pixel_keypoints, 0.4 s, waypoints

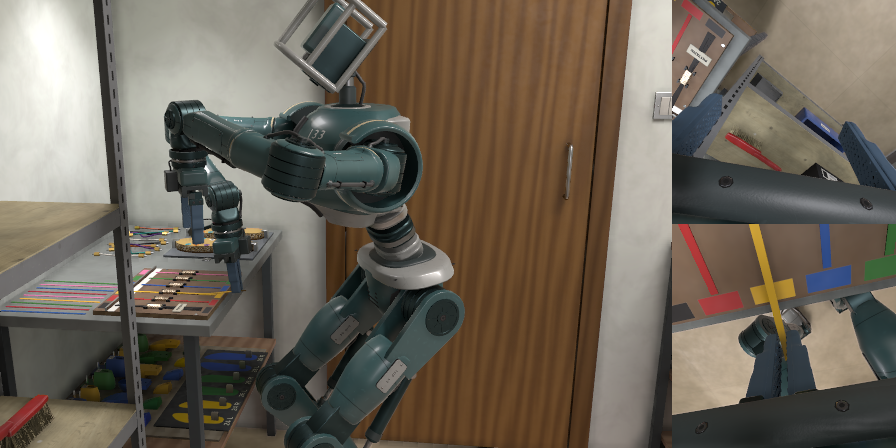R -225 141 1606, 12 96 24, 11 -25 96, 7. L -269 10 1335, 0 97 26, 34 24 -91, 110. Base. Camera 582, 0 -97 -26

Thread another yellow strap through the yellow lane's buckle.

R378518504381597504385591504 L353412500 B500500500
